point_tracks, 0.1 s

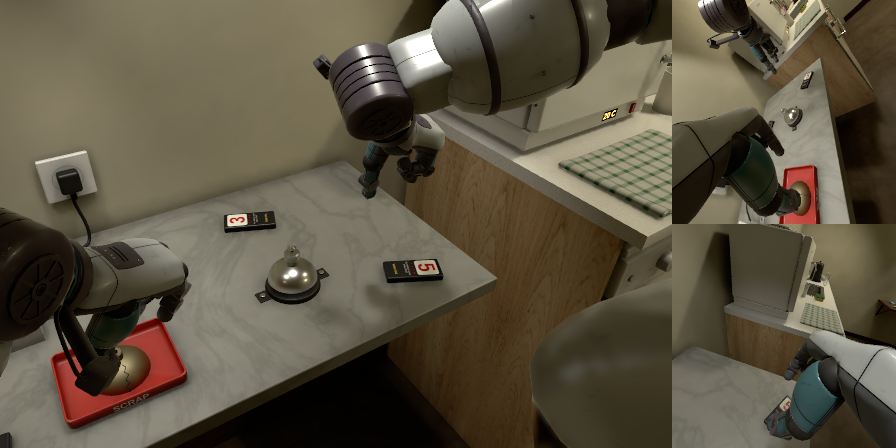R 88 -68 856, -18 60 78, 85 -31 43, 39, tips 22 17 153, 21 98 154, 9 55 92. L -215 119 603, -26 64 72, -51 54 -67, 38, tips 22 -18 153, 22 -99 155, 8 -54 93. Camera 640, 2 -81 -58
0: (414.2, 122.3, 0.762)
1: (376.2, 184.6, 0.843)
2: (406.7, 174.3, 0.868)
3: (0.022, 0.017, 0.153)
4: (0.021, 0.098, 0.154)
5: (0.009, 0.055, 0.092)
10: (138.2, 268.3, 0.517)
11: (117.3, 350.8, 0.584)
12: (157.5, 314.8, 0.623)
13: (0.022, -0.018, 0.153)
14: (0.022, -0.099, 0.155)
15: (0.008, -0.054, 0.093)

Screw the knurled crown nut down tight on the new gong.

0: (423.3, 120.2, 0.760)
1: (383.9, 181.7, 0.843)
2: (414.3, 171.4, 0.868)
4: (0.021, 0.097, 0.154)
10: (138.1, 268.3, 0.517)
11: (117.0, 350.9, 0.584)
12: (157.2, 315.0, 0.623)
